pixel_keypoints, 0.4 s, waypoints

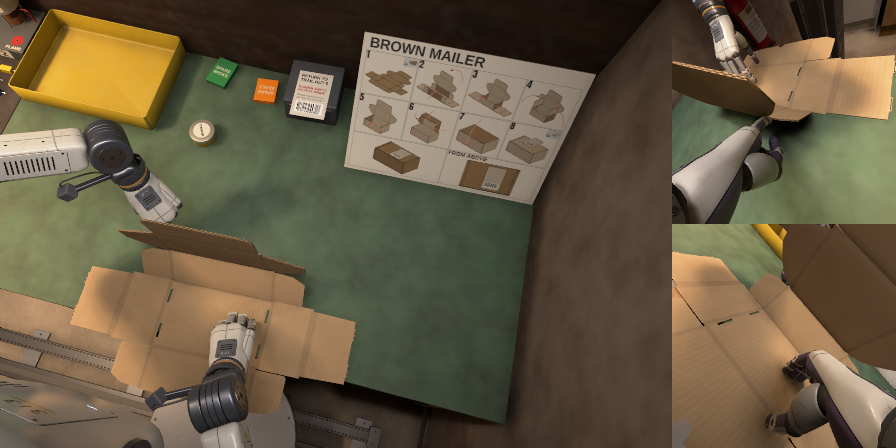R -200 247 940, 0 38 92, -11 -92 38, 65, tips 15 15 126, 21 96 125, 5 95 126, -13 97 122, -28 97 106. L -369 -14 1011, -18 13 98, -60 -80 0, 0, tips 27 -84 88, 27 -144 96, 5 -40 64, -10 -38 59, -21 -38 54. Base. Camera 1871, 1 -33 -94

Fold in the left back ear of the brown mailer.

R383675511398728505397659511t500500500i499500500m499503501r500500500l500500500 L273478503283491500291500501t500500500i500500500m500500500r500500500l500500500 B500500500
